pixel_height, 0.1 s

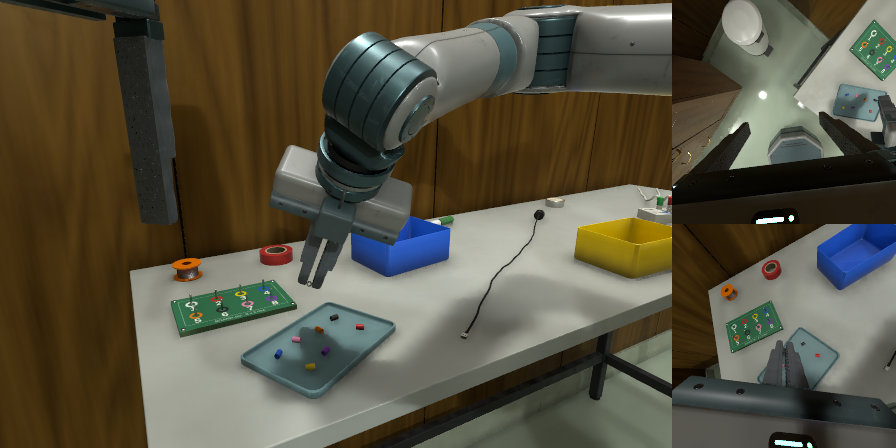R -33 204 486, -26 81 53, 94 33 -4, 6. L -147 68 222, 0 100 0, 31 0 95, 128. Camera 287, -1 28 96, 100 2 0

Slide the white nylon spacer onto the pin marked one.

R296264090485514509498 L068235219
